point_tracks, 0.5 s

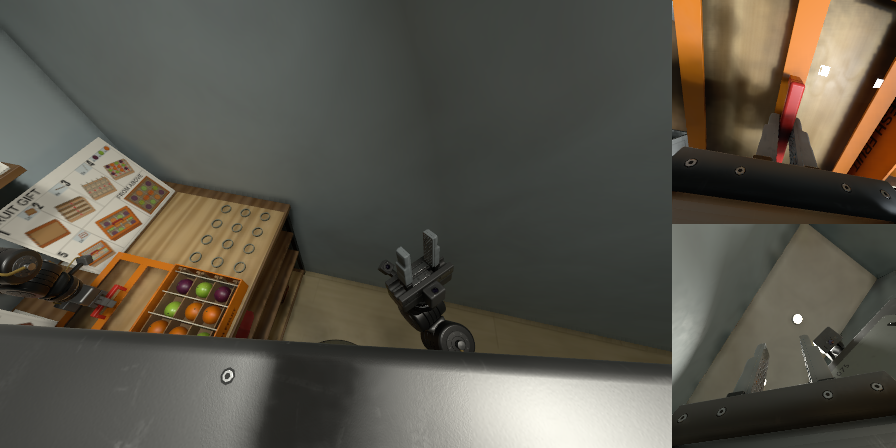R 122 36 337, -29 -68 -67, -84 51 -16, 40. L -715 246 700, 0 56 83, 97 18 -12, 14. Base. Camera 781, 0 -56 -83
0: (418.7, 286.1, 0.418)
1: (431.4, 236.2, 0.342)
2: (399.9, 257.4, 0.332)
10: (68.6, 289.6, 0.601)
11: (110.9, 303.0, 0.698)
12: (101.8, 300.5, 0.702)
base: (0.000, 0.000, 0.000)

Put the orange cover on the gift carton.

0: (419.0, 286.2, 0.417)
1: (431.9, 236.4, 0.342)
2: (400.4, 257.5, 0.332)
10: (36.1, 279.1, 0.512)
11: (87.6, 295.5, 0.610)
12: (81.5, 293.9, 0.613)
